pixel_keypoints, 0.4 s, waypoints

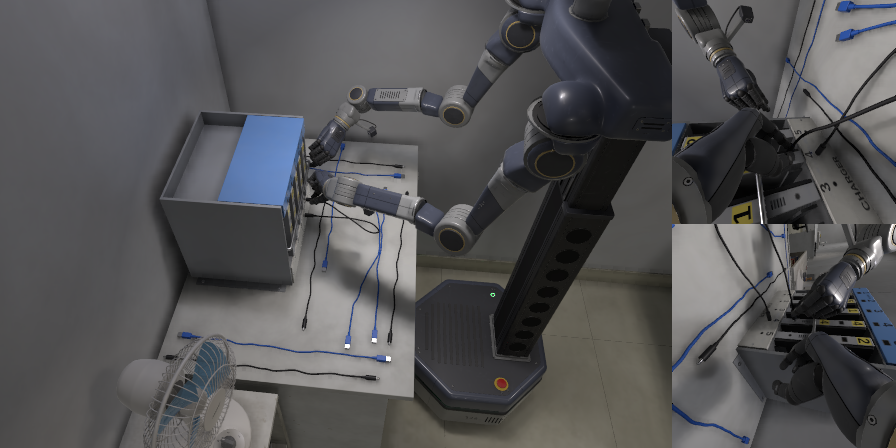R -73 -200 1612, -71 43 55, -8 73 -68, 9, tips 15 30 124, 15 64 125, 7 44 74, -10 40 66, -22 39 59. L -66 -76 1510, -61 41 68, -17 77 -61, 0, tips 16 -37 124, 17 -57 126, 7 -45 63, -11 -43 56, -22 -42 51. Base. Camera 1234, -2 -64 -77

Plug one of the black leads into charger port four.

R503374500477398502476410498t500500500i499500500m500500500r500500500l500500500 L505428501479464500481455500t498492498i500508497m500500500r500500500l500500500 B500500500
